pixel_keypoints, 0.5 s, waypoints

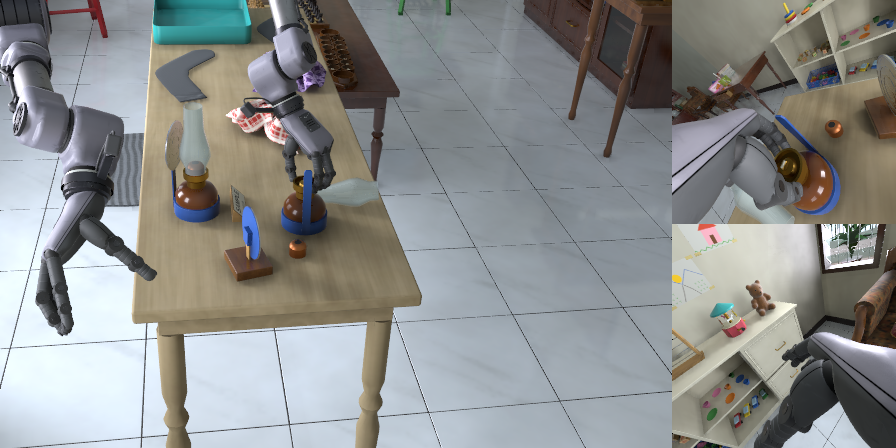R -283 89 984, 57 82 -6, -73 48 -49, 96, tips 15 -12 123, 26 105 124, 5 106 125, -16 106 122, -40 102 103. L -60 -85 1586, -5 84 54, -80 -36 48, 43, tips 16 -16 124, 23 -75 125, 5 -75 125, -12 -42 57, -28 -39 52. Base. Camera 889, 6 -84 -54

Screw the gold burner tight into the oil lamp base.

R218488500311571500230644500 L471353500458427499480442500t500501500i500500500m500500500r500500499l500500500 B500500500
